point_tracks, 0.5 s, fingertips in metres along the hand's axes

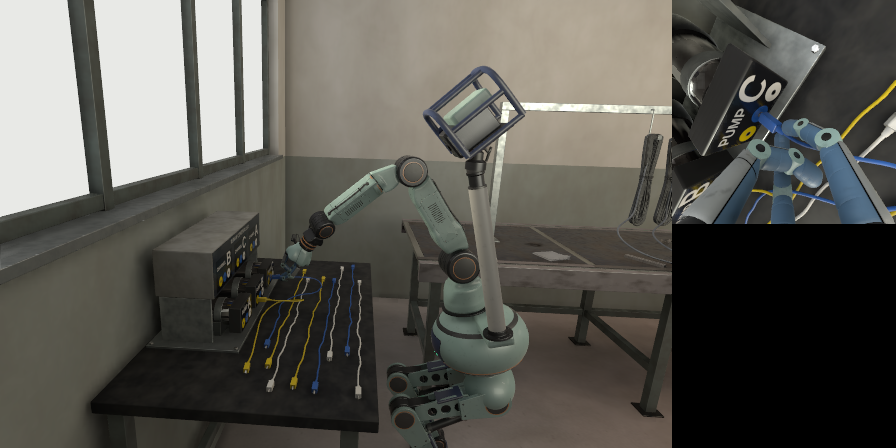R -192 189 1506, -58 74 35, 81 57 14, 14, tips 0 29 102, 8 2 146, -8 1 146. Base. Camera 599, 3 -97 -24
0: (300.1, 251.4, 1.465)
1: (278.1, 272.5, 1.504)
2: (285.8, 277.6, 1.509)
3 thumb: (0.000, 0.029, 0.102)
4 index: (0.008, 0.002, 0.146)
5 middle: (-0.008, 0.001, 0.146)
base: (0.000, 0.000, 0.000)

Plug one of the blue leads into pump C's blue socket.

0: (298.5, 251.9, 1.463)
1: (275.1, 272.0, 1.502)
2: (285.5, 279.0, 1.508)
4 index: (-0.016, -0.004, 0.131)
5 middle: (0.017, -0.004, 0.130)
